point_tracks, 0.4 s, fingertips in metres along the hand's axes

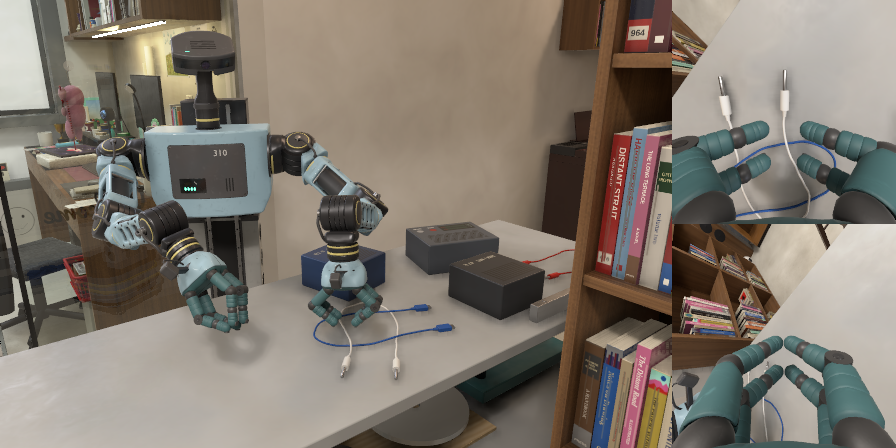R -174 164 892, 61 75 -24, -73 66 19, 0, tips 19 -8 131, 19 8 131, -19 8 131, -19 -8 131. L 21 197 1008, 5 99 15, -98 2 21, 26, tips 19 21 109, 19 -21 109, -19 -21 109, -19 21 109. Base. Camera 559, -2 -95 -30
0: (193.3, 265.1, 0.921)
1: (236.1, 316.2, 0.890)
2: (227.9, 323.5, 0.894)
3 thumb: (0.019, -0.008, 0.131)
4 index: (0.019, 0.008, 0.131)
5 middle: (-0.019, 0.008, 0.131)
6 ring: (-0.019, -0.008, 0.131)
10: (342.8, 264.8, 0.990)
11: (334.4, 325.7, 1.013)
12: (357.7, 326.2, 1.004)
13 thumb: (0.019, 0.021, 0.109)
14 index: (0.019, -0.021, 0.109)
15 middle: (-0.019, -0.021, 0.109)
16 ring: (-0.019, 0.021, 0.109)
base: (0.000, 0.000, 0.000)

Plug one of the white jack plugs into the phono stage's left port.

0: (193.3, 265.1, 0.921)
1: (236.1, 316.1, 0.890)
2: (227.9, 323.4, 0.894)
4 index: (0.019, 0.007, 0.130)
5 middle: (-0.019, 0.007, 0.131)
10: (346.3, 299.1, 0.981)
11: (335.5, 354.7, 1.021)
12: (358.8, 356.8, 1.012)
